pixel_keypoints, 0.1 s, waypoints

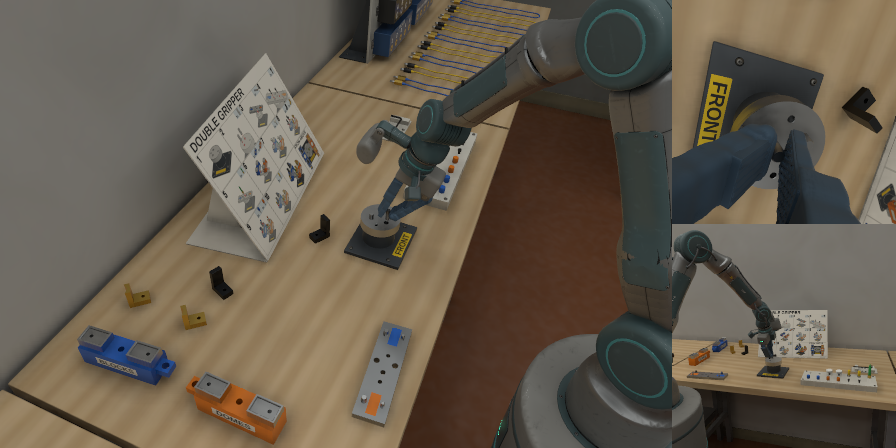R 106 -28 1125, -34 60 72, -85 -52 3, 8. Base. Camera 1695, 3 -74 -67

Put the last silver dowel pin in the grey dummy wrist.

R574421500553481500544474500
